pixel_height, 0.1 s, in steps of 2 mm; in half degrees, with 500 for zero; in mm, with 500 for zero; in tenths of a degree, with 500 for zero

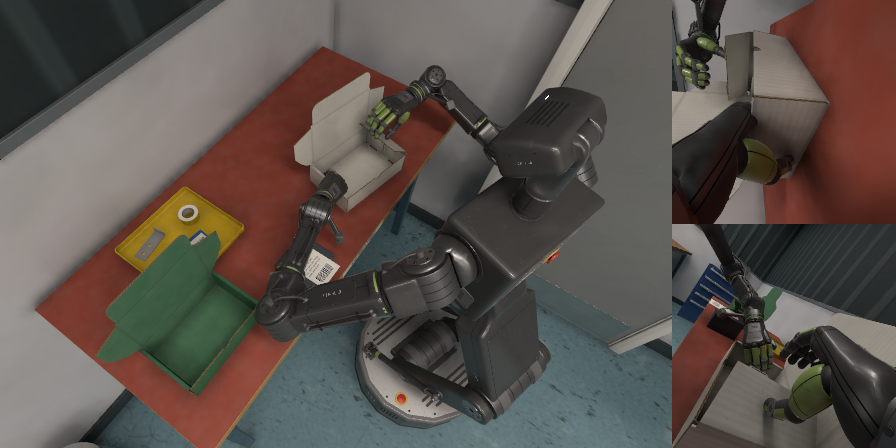R 166 949 870, -49 76 -43, -58 -65 -50, 58, tips 15 11 124, 21 84 126, 4 84 126, -13 84 121, -28 87 109. L 4 1063 749, -32 75 58, -77 15 -62, 5, tips 13 -39 123, 20 -57 125, 4 -60 124, -13 -61 121, -28 -67 109. Base. Camera 1969, 3 86 51, 100 -3 0

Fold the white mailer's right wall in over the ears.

R375141504500500500500t500500500i500501500m500500500l500500500 L325193444500500503495t504487496i500509497m500500500r500501500l500500500 B500500500
